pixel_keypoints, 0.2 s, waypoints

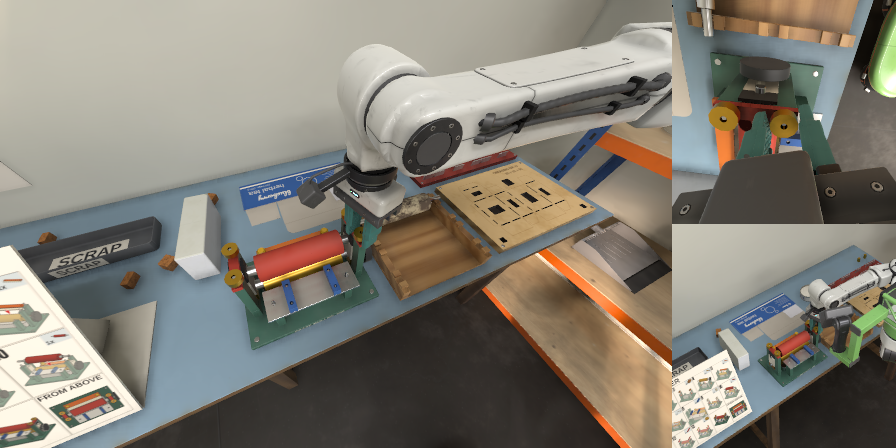R 45 15 397, 0 64 77, 65 58 -49, 31. Base. Head -25 50. Camera 474, 0 -64 -76

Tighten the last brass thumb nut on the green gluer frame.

R531431499513498503535525496 B500500500
